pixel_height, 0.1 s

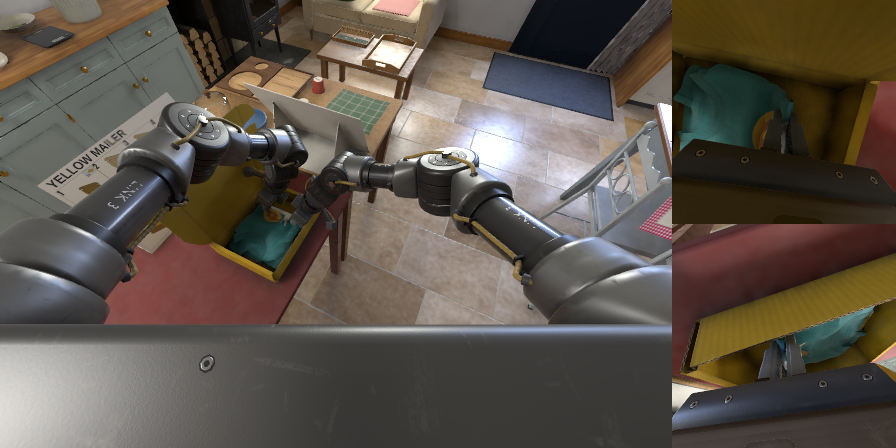R -132 694 414, -50 86 8, -42 -16 -89, 8. L -229 694 467, -39 92 2, 43 16 89, 8. Base. Head 0 60. Camera 740, 0 87 50, 100 0 0

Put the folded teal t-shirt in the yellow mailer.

R296218040497500500499 L268205038498500501499 B500500500 E500500
